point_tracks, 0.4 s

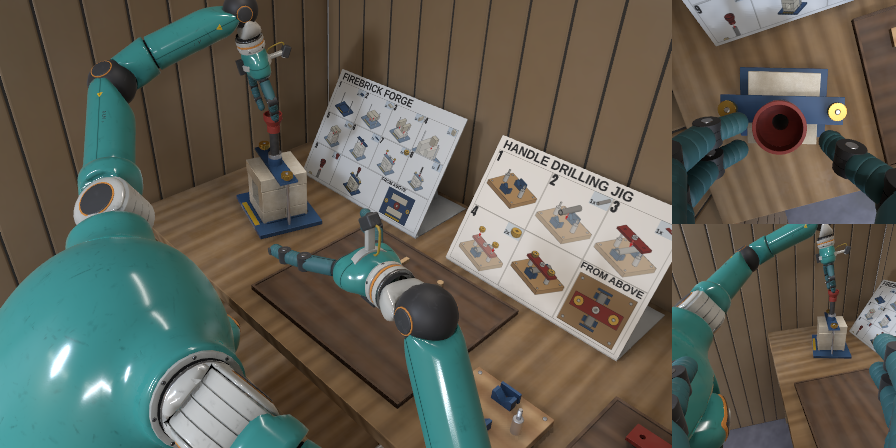R -16 18 910, -51 -37 78, 86 -28 43, 126, tips 0 -75 146, 12 74 147, -12 74 147. L -151 -263 1450, 19 75 63, 37 54 -75, 53, tips 0 35 146, 12 -34 147, -12 -35 147. Base. Camera 895, 0 -82 -57
0: (370.5, 271.3, 0.817)
1: (278.2, 250.8, 0.879)
2: (366.9, 221.3, 0.942)
3: (0.000, -0.075, 0.146)
4: (0.012, 0.074, 0.147)
5: (-0.012, 0.074, 0.147)
10: (254.6, 59.6, 1.374)
11: (273.5, 114.3, 1.423)
12: (264.1, 101.3, 1.478)
13: (0.000, 0.035, 0.146)
14: (0.012, -0.034, 0.147)
15: (-0.012, -0.035, 0.147)
base: (0.000, 0.000, 0.000)

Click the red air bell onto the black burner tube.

0: (370.1, 271.2, 0.817)
1: (277.9, 250.7, 0.879)
2: (366.6, 221.2, 0.942)
10: (235.4, 61.0, 1.323)
11: (264.2, 115.4, 1.374)
12: (245.8, 100.5, 1.436)
13: (0.000, 0.044, 0.146)
14: (0.012, -0.043, 0.147)
15: (-0.012, -0.043, 0.147)
